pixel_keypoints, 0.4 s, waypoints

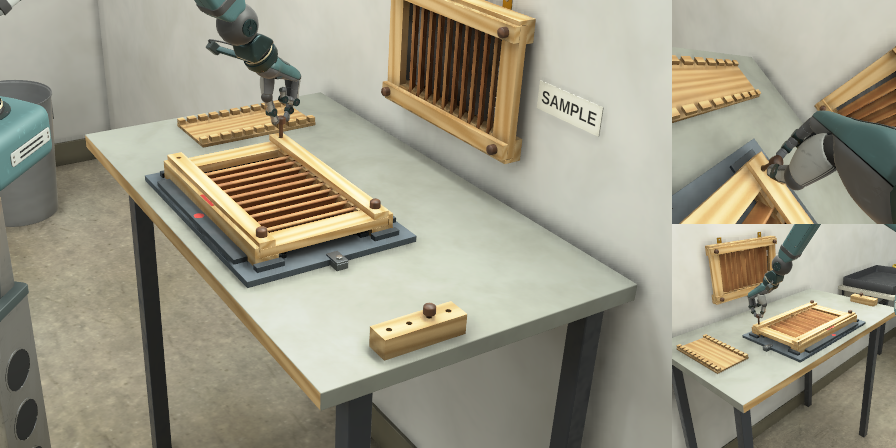R -107 -211 1873, -1 90 44, 72 -30 63, 5, tips 17 33 124, 16 60 125, 6 45 63. Base. Camera 763, 1 -89 -46

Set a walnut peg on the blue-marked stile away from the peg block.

R444260503441350504449346502t502515495i502485495m500500500 B500500500
